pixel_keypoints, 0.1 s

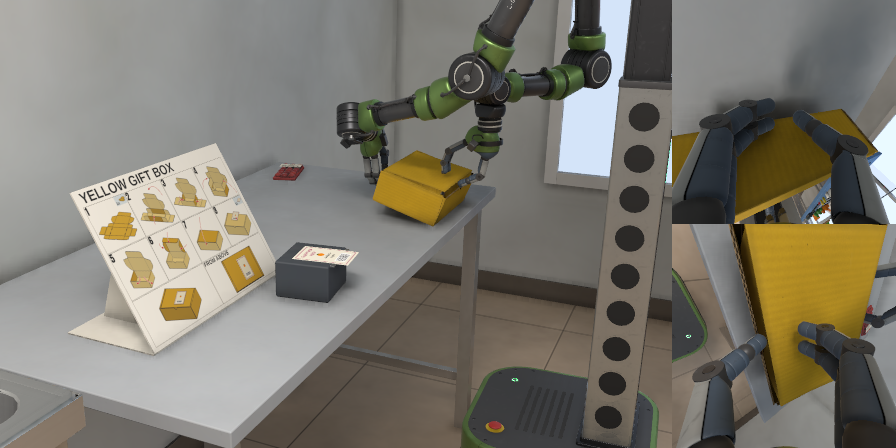R 302 -127 2058, -54 67 50, -71 -68 15, 34, tips 0 -28 147, 12 23 147, -12 23 146. L 123 -128 2157, 27 76 59, 37 -64 67, 19, tips 0 19 145, 12 -18 146, -12 -17 146. Base. Camera 632, 0 -95 -31

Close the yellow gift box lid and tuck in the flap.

R645377502624440502605413503t500490502i500500500m500500500 L530372502544419503538435501t500500500i500500500m500500500 B500500500
